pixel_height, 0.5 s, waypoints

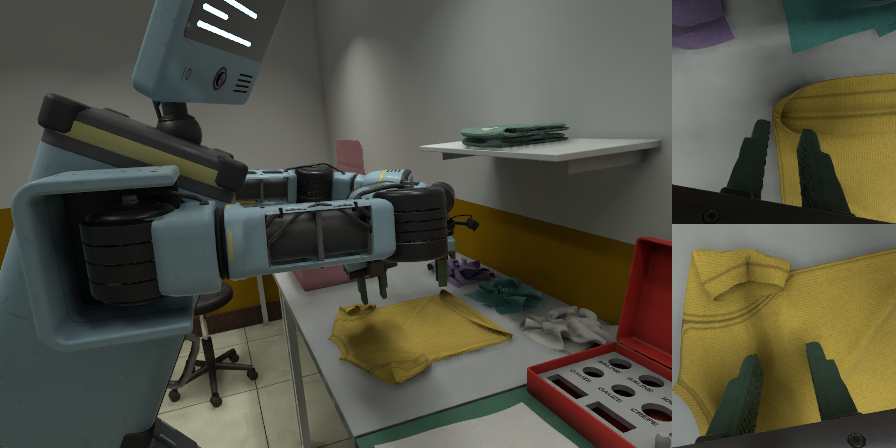R 48 392 897, 5 98 21, 96 -10 26, 35. L 226 412 1005, -1 100 5, -3 5 -100, 23. Base. Camera 466, -2 24 97, 100 10 0

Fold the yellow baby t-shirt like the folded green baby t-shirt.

R347295056510498517500 L439282045494463500500 B500500500
